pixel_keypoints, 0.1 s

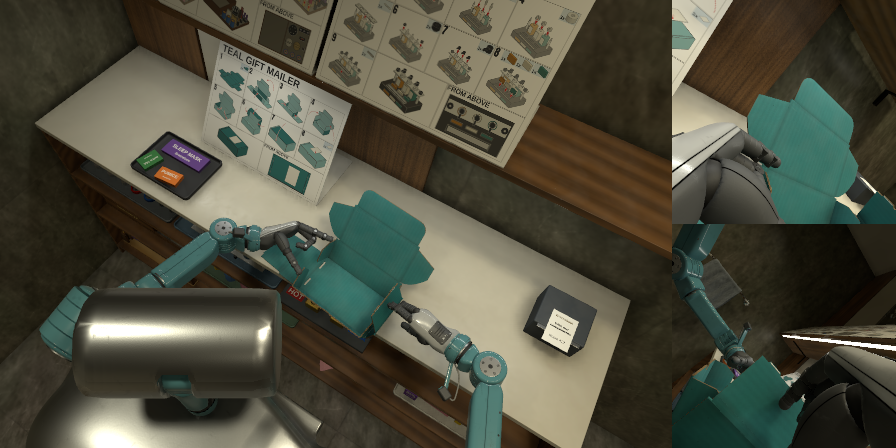R 141 206 1121, -49 -10 86, -53 -76 -39, 30, tips 15 16 124, 15 78 126, 6 44 74. L -53 71 1204, 77 60 -20, -62 64 -45, 72, tips 15 12 123, 15 -105 124, 6 -44 74. Base. Camera 1945, 5 -53 -85

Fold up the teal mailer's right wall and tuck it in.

R597659500568648501555622499t500500500i501501501m500500500 L441502505465568504491527507t500500500i500498500m500500500 B500500500
